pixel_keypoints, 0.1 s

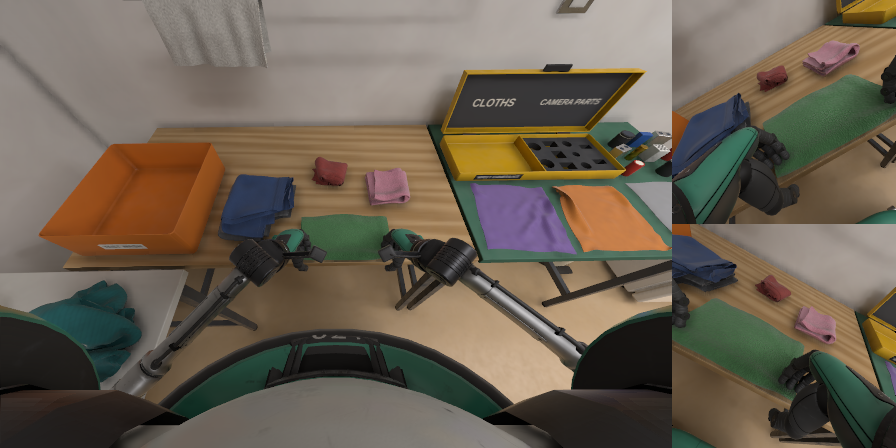R 134 88 585, -22 57 79, -1 -81 59, 37, tips 15 21 124, 21 73 126, 4 73 125, -12 73 121, -28 75 109. L -80 89 586, 21 57 80, 0 81 -58, 37, tips 15 -21 124, 21 -73 125, 4 -73 125, -13 -73 122, -28 -75 109. Base. Head 0 54. Camera 569, 0 -54 -84

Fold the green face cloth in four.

R572513487552568485549534493t500499500i500500499m500501500r500500500 L451513487467563492469538485t500501500i500500500m500500500r500501500l500501500 B500500500
